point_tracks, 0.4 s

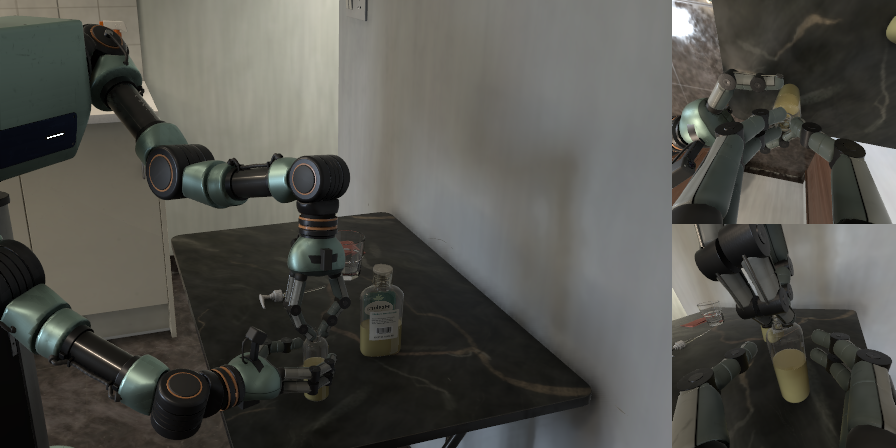R -39 205 1092, 72 -15 67, 68 32 -66, 60, tips 0 -39 145, 12 38 146, -12 38 146. L -33 162 1085, -4 99 16, 91 -3 42, 6, tips 0 15 145, 12 -6 146, -12 -10 146. Camera 1427, 1 -93 -36
0: (248.0, 377.3, 1.011)
1: (293.7, 343.1, 1.119)
2: (327.2, 365.8, 1.066)
3: (0.000, -0.039, 0.145)
4: (0.012, 0.038, 0.146)
5: (-0.012, 0.038, 0.146)
10: (316.1, 251.7, 1.066)
11: (321.3, 326.8, 1.090)
12: (306.1, 328.4, 1.079)
13: (0.000, 0.015, 0.145)
14: (0.012, -0.006, 0.146)
15: (-0.012, -0.010, 0.146)

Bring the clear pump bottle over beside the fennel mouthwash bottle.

0: (247.9, 377.3, 1.011)
1: (294.8, 344.0, 1.116)
2: (325.8, 364.9, 1.068)
3: (0.000, -0.034, 0.145)
4: (0.012, 0.033, 0.146)
5: (-0.012, 0.033, 0.146)
10: (316.2, 251.5, 1.066)
11: (319.7, 326.7, 1.089)
12: (307.8, 328.0, 1.081)
13: (0.000, -0.009, 0.133)
14: (0.012, 0.007, 0.140)
15: (-0.012, 0.016, 0.131)
